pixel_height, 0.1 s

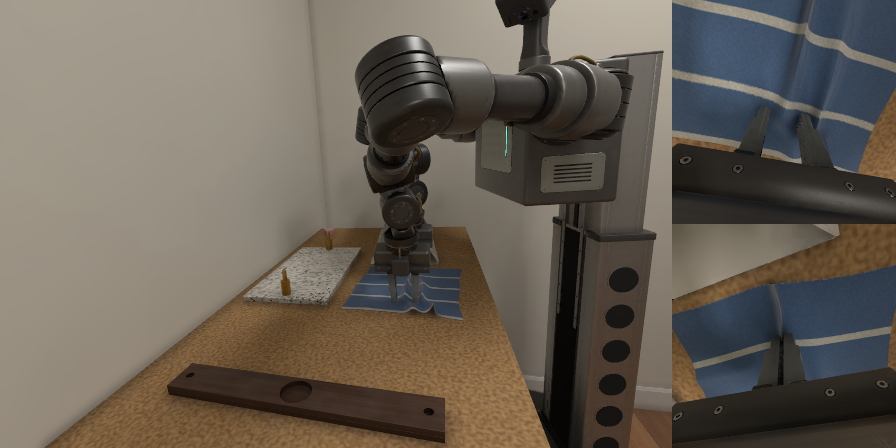R 172 325 852, 3 99 10, 96 0 -29, 2. L 124 324 697, 5 98 17, 96 0 -29, 34. Base. Camera 339, -2 21 98, 100 8 0

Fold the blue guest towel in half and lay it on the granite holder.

R410270012500500500501 L404297012500500499498 B500500500
